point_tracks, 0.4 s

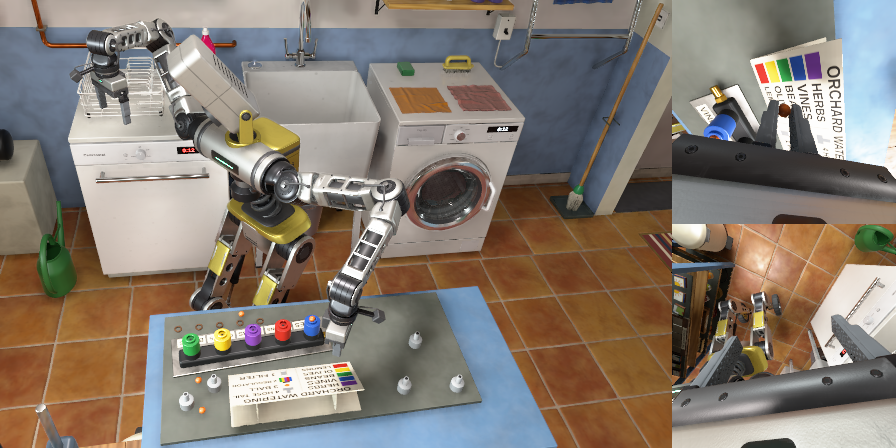R -644 -327 1682, -8 76 65, -75 -48 46, 110. L 6 306 1428, -8 76 65, -29 60 -74, 15. Base. Camera 1316, 8 -76 -65
0: (106.5, 72.7, 1.604)
1: (126.8, 119.6, 1.652)
2: (101.3, 102.4, 1.712)
10: (341.6, 315.0, 1.351)
11: (335.4, 352.3, 1.415)
12: (339.5, 341.6, 1.441)
base: (0.000, 0.000, 0.000)

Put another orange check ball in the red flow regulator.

10: (308.3, 295.4, 1.388)
11: (303.2, 331.5, 1.455)
12: (308.3, 323.3, 1.477)
